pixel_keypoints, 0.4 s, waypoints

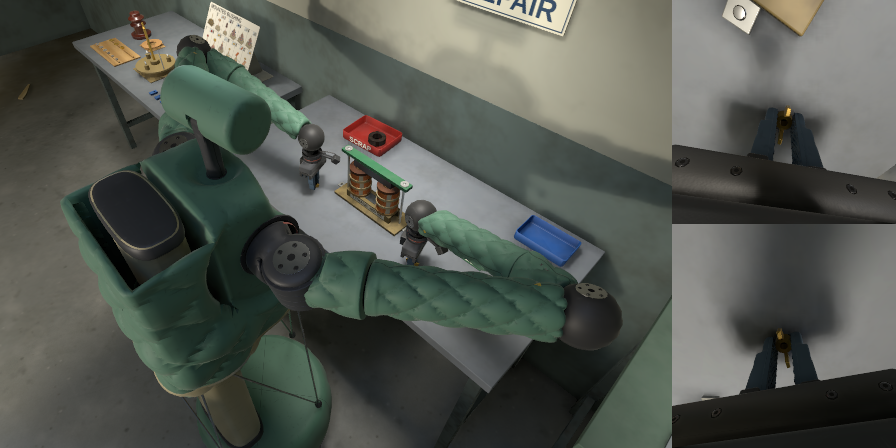R 236 119 1353, 1 68 74, -51 64 -58, 17. L -79 -145 1600, 1 68 74, -46 66 -59, 17. Base. Camera 1092, -1 -68 -74

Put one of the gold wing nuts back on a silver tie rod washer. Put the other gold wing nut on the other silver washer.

R583451425580494427577500433 L476350428477396435480391429 B500500500
